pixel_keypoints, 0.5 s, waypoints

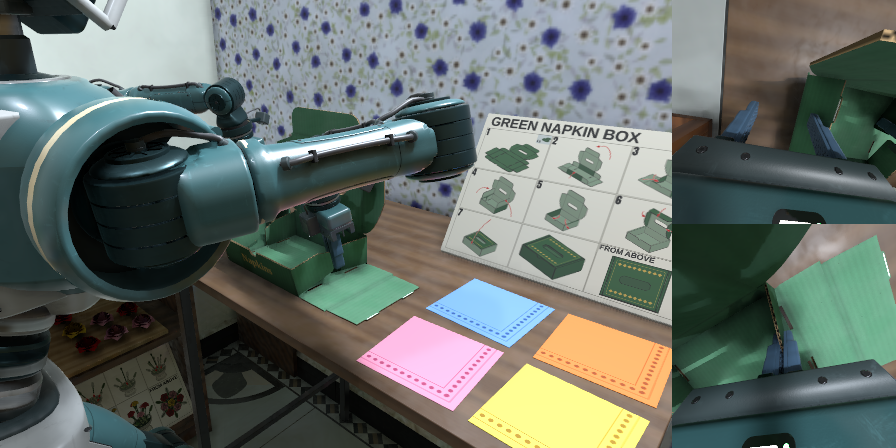R 1 68 903, 20 86 46, 50 32 -81, 2. L -173 -70 1033, 20 85 49, 70 23 -68, 69. Base. Camera 421, -1 -93 -37

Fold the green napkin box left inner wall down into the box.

R487476504498558500502563506 L408403476446480477422473477
